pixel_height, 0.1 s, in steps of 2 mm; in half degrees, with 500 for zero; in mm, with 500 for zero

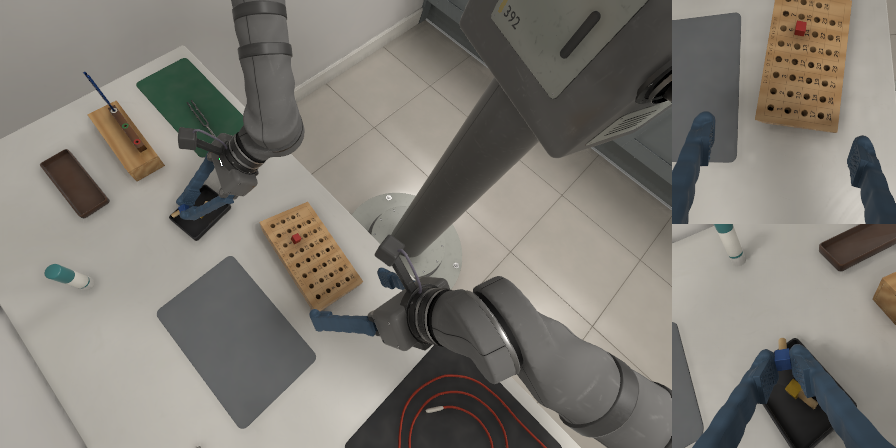R -229 612 272, -68 67 -28, -38 0 93, 12. L 72 547 95, -43 86 26, 81 24 54, 124. Camera 1468, 7 92 37, 100 -8 0

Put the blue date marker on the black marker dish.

R187206424499501502488 L353297461500500500500
